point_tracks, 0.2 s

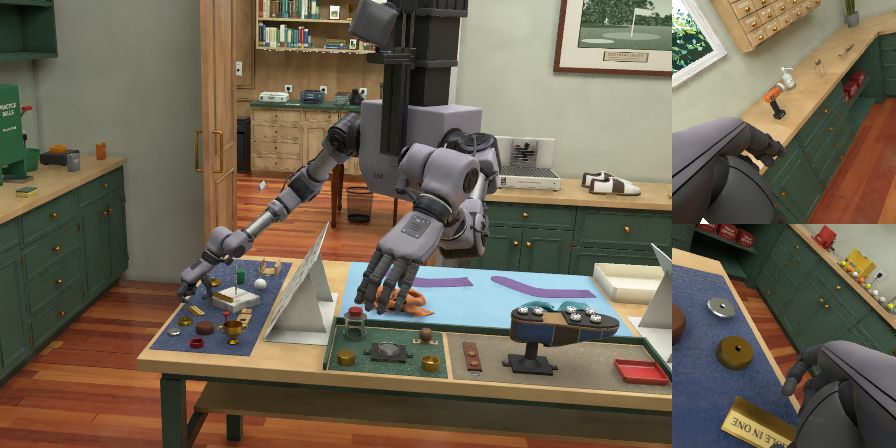R -459 253 2240, -3 96 27, -87 10 -47, 29, tips 15 17 108, 24 76 110, 5 44 75, -11 40 67, -27 38 59. L 80 109 1120, -21 92 34, 58 -17 80, 96, tips 15 12 123, 26 -105 124, 5 -106 125, -16 -106 122, -40 -102 103. Base. Camera 906, 3 -96 -27
0: (193.3, 265.9, 2.208)
1: (201.4, 299.5, 2.252)
2: (186.9, 301.9, 2.229)
3: (0.015, 0.017, 0.108)
4: (0.024, 0.076, 0.110)
5: (0.005, 0.044, 0.075)
6: (-0.011, 0.040, 0.067)
7: (-0.027, 0.038, 0.059)
10: (401.6, 222.3, 1.079)
11: (401.8, 281.5, 1.166)
12: (364.6, 298.9, 1.074)
13: (0.015, 0.012, 0.123)
14: (0.026, -0.105, 0.124)
15: (0.005, -0.106, 0.125)
16: (-0.016, -0.106, 0.122)
17: (-0.040, -0.102, 0.103)
base: (0.000, 0.000, 0.000)

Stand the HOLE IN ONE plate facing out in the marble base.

0: (193.0, 267.2, 2.209)
1: (201.2, 300.7, 2.253)
2: (186.6, 303.1, 2.231)
3: (0.015, 0.016, 0.108)
10: (401.6, 222.4, 1.079)
11: (401.8, 281.6, 1.166)
12: (364.5, 299.0, 1.074)
